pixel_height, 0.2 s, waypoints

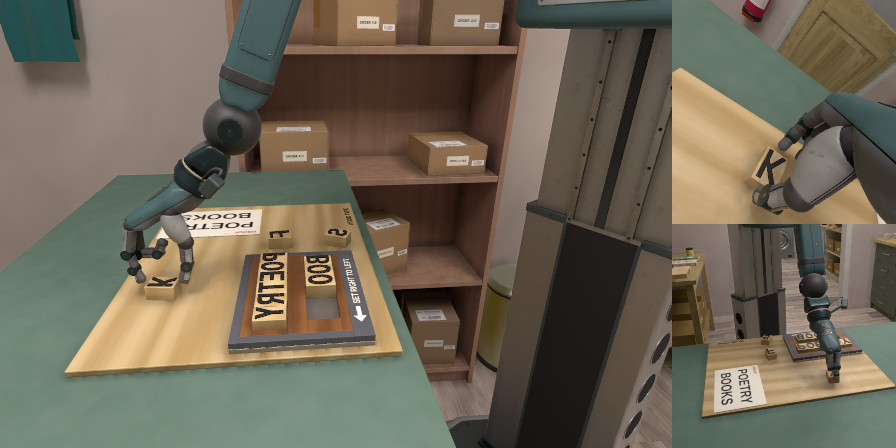R -251 316 552, 0 99 -11, -100 0 2, 31, tips 15 13 125, 15 76 126, 6 43 74. Base. Camera 359, 0 39 92, 100 0 0

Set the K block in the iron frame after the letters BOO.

R160278035500500500494t500504500i500494500m500500500 B500500500
